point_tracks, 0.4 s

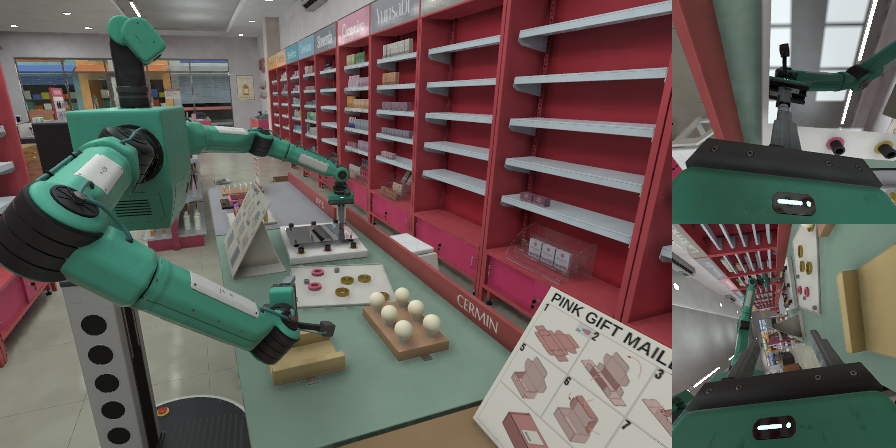R -100 166 912, 4 -15 99, 5 99 15, 74. L 24 -23 1832, 2 95 31, -99 6 -12, 0. Base. Camera 618, -2 -95 -30
0: (281.4, 316.9, 0.794)
1: (289.2, 276.4, 0.905)
2: (292.1, 316.6, 0.919)
10: (339.8, 192.1, 1.795)
11: (338.1, 218.1, 1.831)
12: (342.5, 217.8, 1.834)
base: (0.000, 0.000, 0.000)

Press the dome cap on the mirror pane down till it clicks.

0: (282.0, 316.8, 0.794)
1: (289.8, 276.5, 0.906)
2: (292.6, 316.7, 0.920)
10: (339.9, 195.9, 1.801)
11: (338.1, 221.7, 1.836)
12: (342.4, 221.5, 1.838)
base: (0.000, 0.000, -0.001)
